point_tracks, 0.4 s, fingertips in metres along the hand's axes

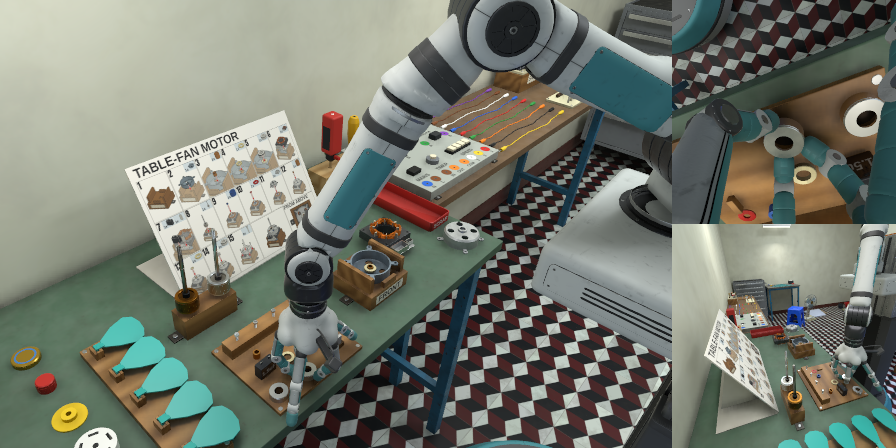R -50 255 924, -4 82 57, -88 -30 38, 27, tips 0 -20 146, 104 -34 137, 13 18 146, -13 18 146, -105 -34 136. Base. Camera 761, 4 -82 -57
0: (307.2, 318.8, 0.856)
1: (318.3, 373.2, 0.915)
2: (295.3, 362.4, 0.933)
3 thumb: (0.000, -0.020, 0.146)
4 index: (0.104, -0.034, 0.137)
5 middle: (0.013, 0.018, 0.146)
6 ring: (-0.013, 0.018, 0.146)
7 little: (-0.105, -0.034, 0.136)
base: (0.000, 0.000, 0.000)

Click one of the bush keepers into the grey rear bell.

0: (309.3, 311.9, 0.856)
1: (316.6, 365.1, 0.918)
2: (300.7, 357.7, 0.930)
3 thumb: (0.000, -0.006, 0.139)
4 index: (0.093, -0.030, 0.144)
5 middle: (0.005, 0.008, 0.139)
6 ring: (-0.005, 0.007, 0.140)
7 little: (-0.100, -0.033, 0.140)
